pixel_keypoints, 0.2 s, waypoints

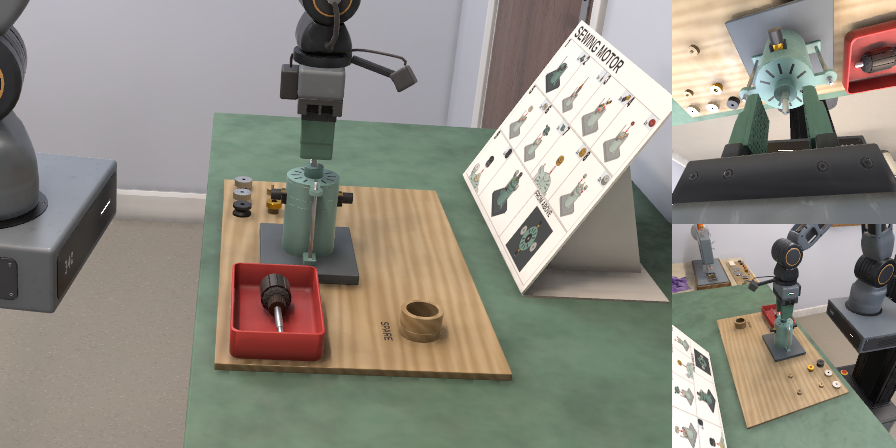R -24 -99 1373, -7 92 40, 2 40 -92, 36. Base. Camera 1409, 8 -92 -39

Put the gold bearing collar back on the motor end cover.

R480191506474326503474344506 B500500500
